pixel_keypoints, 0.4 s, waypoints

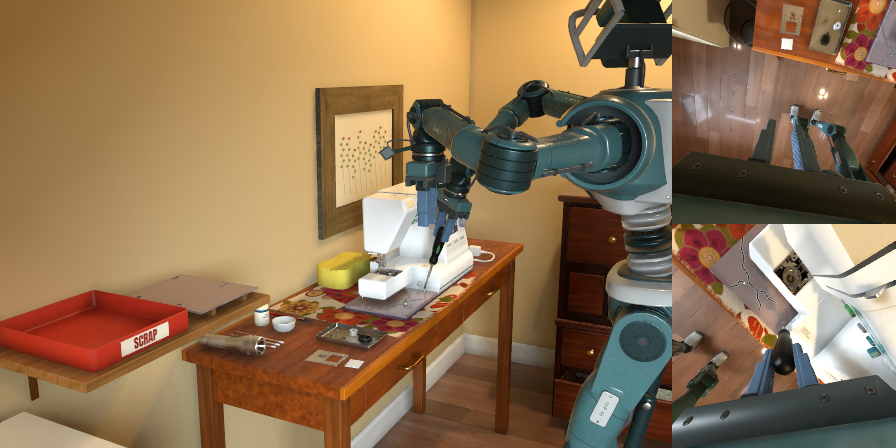R 290 30 1885, -23 90 37, -47 -44 76, 25. L 184 -10 1385, 1 98 21, 51 -19 84, 23. Base. Camera 1382, -2 -98 -21

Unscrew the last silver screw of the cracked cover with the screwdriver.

R616454500603515504604511496 L590403500 B500500500
